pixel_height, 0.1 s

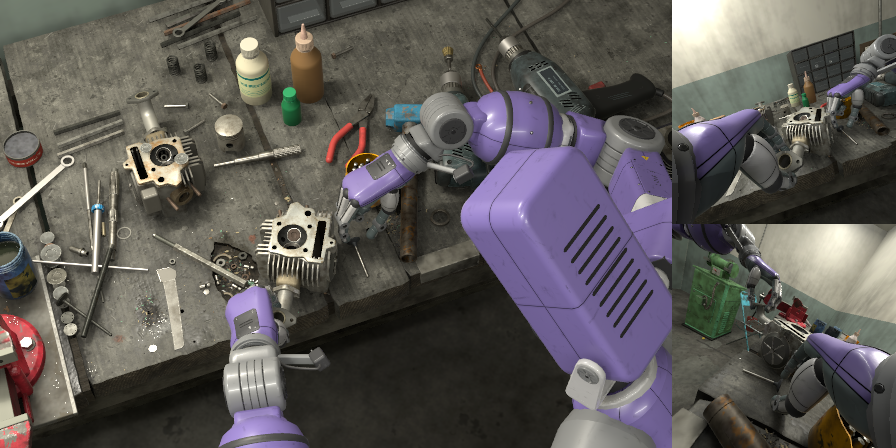R -23 1442 951, -24 93 -27, -88 -33 -34, 16, tips 15 25 124, 15 68 125, 7 44 74, -10 40 66. L -140 1383 772, 19 90 40, 39 30 -87, 25, tips 14 -24 124, 21 -65 126, 5 -65 126, -12 -61 122. Camera 1464, -3 83 56, 100 4 0

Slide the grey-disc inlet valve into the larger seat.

R361233021503509488500t500500500i500500500m500500500r500500500 L276317082500500500485t504486497i500507498m500502499r500501500
